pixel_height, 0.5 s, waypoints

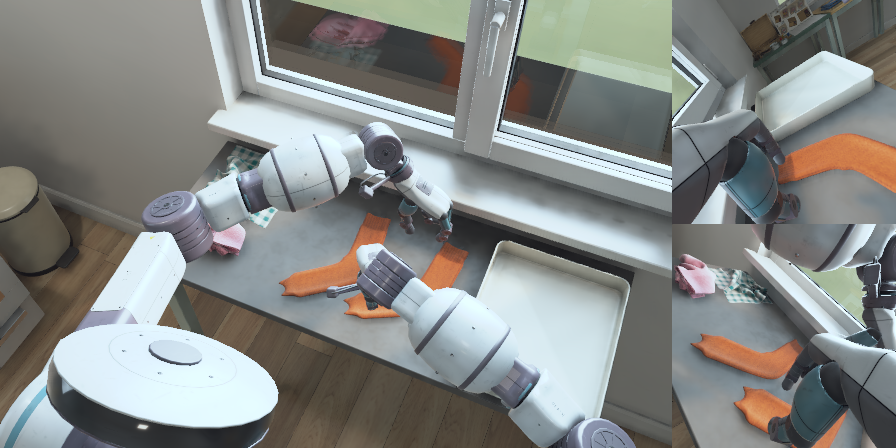R 22 1219 744, 0 100 0, -3 0 100, 27, tips 22 24 153, 23 89 154, 9 54 91. L 151 1218 892, 1 100 -1, -94 1 34, 31, tips 21 -22 153, 22 -93 155, 8 -55 92. Base. Camera 1315, -3 80 60, 100 4 0

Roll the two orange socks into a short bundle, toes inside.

R358293059500500500508t500496500i499507500m499500502 L455244054501522500499t500499500i500500500m500500500 B500500500
